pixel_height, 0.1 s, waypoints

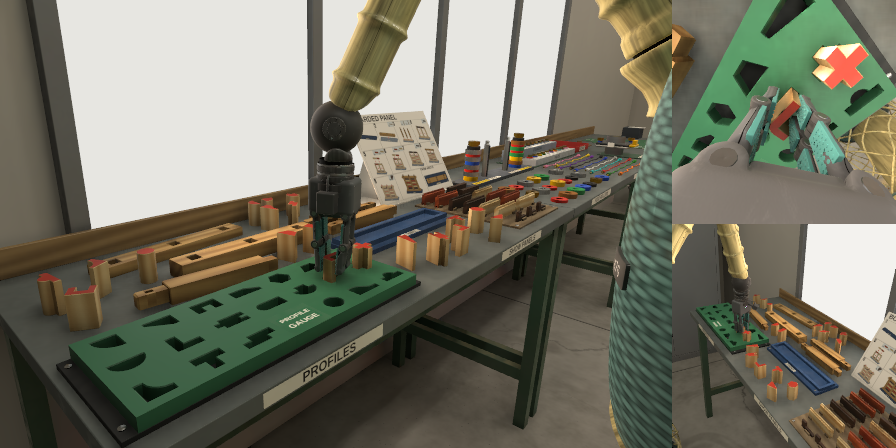R -2 300 764, -2 100 -2, 94 1 -33, 25. Base. Camera 354, 0 29 96, 100 -1 0

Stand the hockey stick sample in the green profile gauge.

R332260050500500500490 B500500500
